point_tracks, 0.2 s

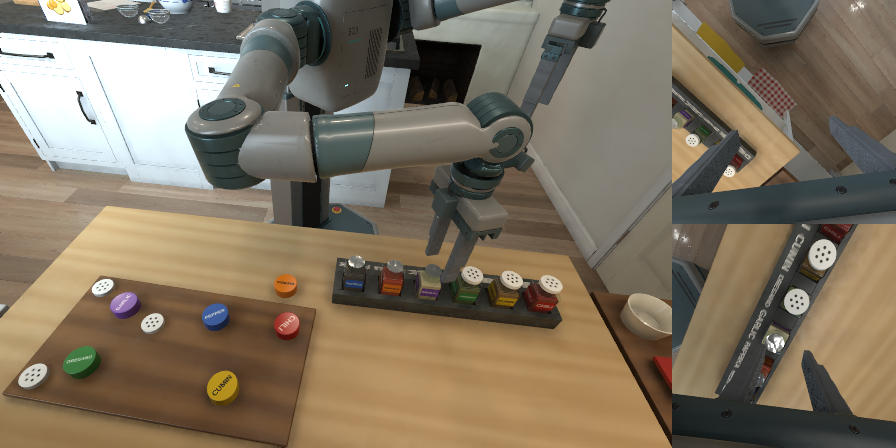R 188 68 602, -5 73 68, 24 67 -71, 52. L 408 -240 691, -5 73 68, 65 -49 57, 128. Base. Camera 593, 5 -73 -68
0: (459.9, 210.0, 0.521)
1: (431.0, 246.5, 0.628)
2: (449.7, 276.7, 0.577)
10: (564.2, 42.1, 0.609)
11: (544.5, 96.2, 0.733)
12: (521.8, 117.3, 0.648)
base: (0.000, 0.000, 0.000)

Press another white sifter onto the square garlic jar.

0: (405.8, 216.1, 0.516)
1: (385.5, 251.6, 0.623)
2: (400.3, 282.7, 0.572)
10: (564.2, 42.1, 0.609)
11: (544.5, 96.3, 0.733)
12: (521.8, 117.4, 0.648)
